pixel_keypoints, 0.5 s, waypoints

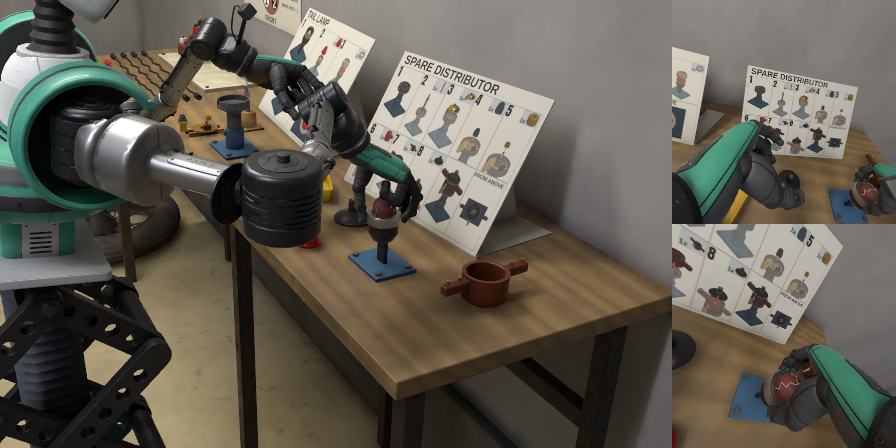R 79 -17 1324, -1 91 41, 98 -7 18, 51, tips 16 14 124, 24 79 125, 6 81 125, -10 43 56, -22 42 51. L -46 -212 1450, 54 82 -18, -68 30 -67, 49, tips 15 -3 125, 15 -91 125, 6 -43 74, -10 -40 66, -22 -39 60. Base. Camera 646, 1 -90 -43

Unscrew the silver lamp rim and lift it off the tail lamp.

R549382499541494486552476512t502538489i498479496m500480494r500501500l500500500 L440250500462331501486321498t500500500i500500500m500500499r500500500l500500499 B500500500
